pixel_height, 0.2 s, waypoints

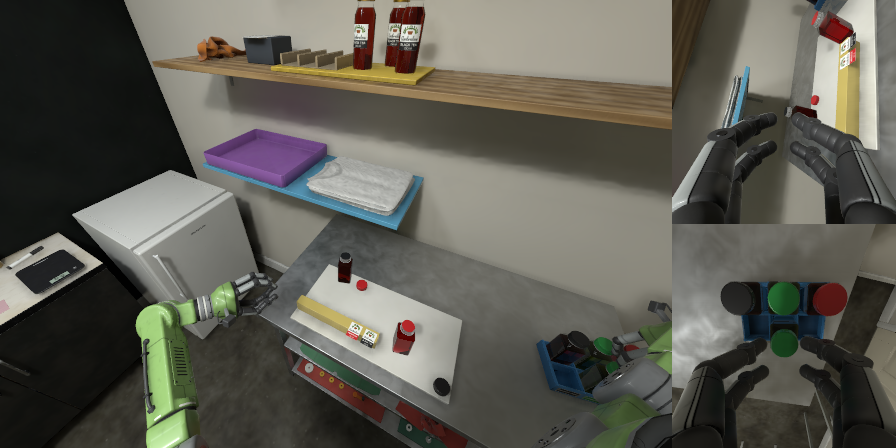R 723 641 239, 1 100 1, 96 -1 -27, 36, tips 18 -26 147, 18 26 146, -18 26 146, -18 -26 146. L -185 586 411, 85 22 49, -5 94 -34, 15, tips 19 16 147, 18 -15 147, -18 -15 147, -18 15 146. Base. Camera 828, 0 65 76, 100 0 0

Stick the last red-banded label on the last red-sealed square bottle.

R636361192500500501499t500499500i500501501m500500500r500500500 L269288242t500499500i500500500m500500500r500500500 B500500500
